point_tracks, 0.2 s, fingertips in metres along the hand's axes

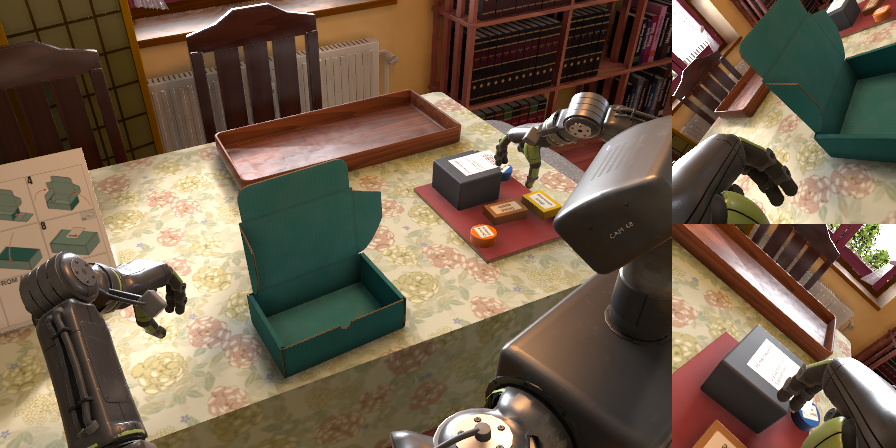R 379 -112 1265, -2 72 69, -47 -62 63, 70, tips 15 4 124, 24 90 126, 7 89 125, -10 40 66, -21 39 59. L -249 139 883, 10 70 70, -29 70 -66, 28, tips 15 -26 124, 24 -69 125, 6 -68 125, -10 -40 66, -21 -39 59. Base. Camera 1544, -5 -81 -58
0: (528.6, 121.9, 1.182)
1: (529.1, 182.0, 1.236)
2: (500.7, 158.0, 1.293)
3 thumb: (0.015, 0.004, 0.124)
4 index: (0.024, 0.090, 0.126)
5 middle: (0.007, 0.089, 0.125)
6 ring: (-0.010, 0.040, 0.066)
7 little: (-0.021, 0.039, 0.059)
10: (138.6, 263.7, 0.799)
11: (157.9, 330.4, 0.868)
12: (173.3, 304.3, 0.899)
13 thumb: (0.015, -0.026, 0.124)
14 index: (0.024, -0.069, 0.125)
15 middle: (0.006, -0.068, 0.125)
16 ring: (-0.010, -0.040, 0.066)
17 little: (-0.021, -0.039, 0.059)
base: (0.000, 0.000, 0.000)

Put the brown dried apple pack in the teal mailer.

0: (530.9, 120.4, 1.188)
1: (530.5, 180.5, 1.242)
2: (504.3, 155.8, 1.301)
5 middle: (0.007, 0.090, 0.125)
6 ring: (-0.010, 0.041, 0.067)
10: (138.6, 263.7, 0.799)
11: (157.8, 330.5, 0.867)
12: (173.3, 304.3, 0.899)
14 index: (0.024, -0.068, 0.125)
17 little: (-0.021, -0.040, 0.059)
